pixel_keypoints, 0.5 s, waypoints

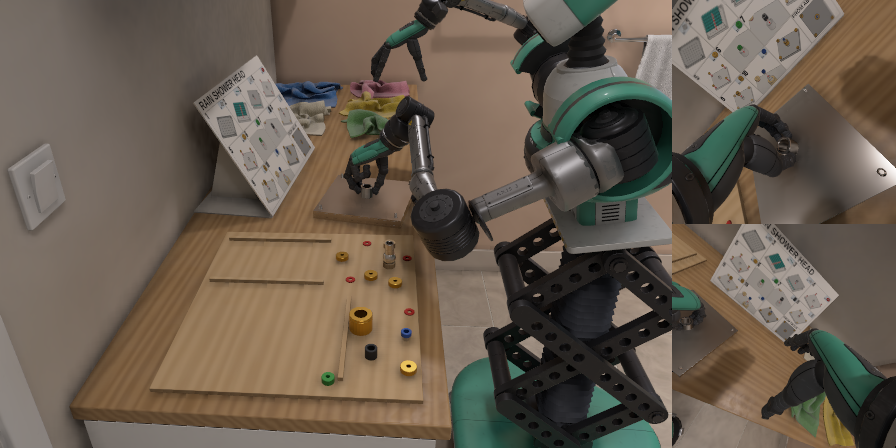R 159 -367 1434, 3 87 49, -99 -2 11, 96, tips 15 -12 123, 21 106 124, 4 106 125, -13 107 122, -28 104 102. L 74 -84 1340, 1 87 49, 93 17 -32, 23, tips 15 -29 124, 24 -66 126, 5 -67 125, -10 -43 56, -22 -41 51. Base. Camera 625, -3 -87 -49

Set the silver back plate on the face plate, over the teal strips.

R563205500 L532372500543448498519442502t500510500i500492500m501492500r500502505l500502505 B500500500
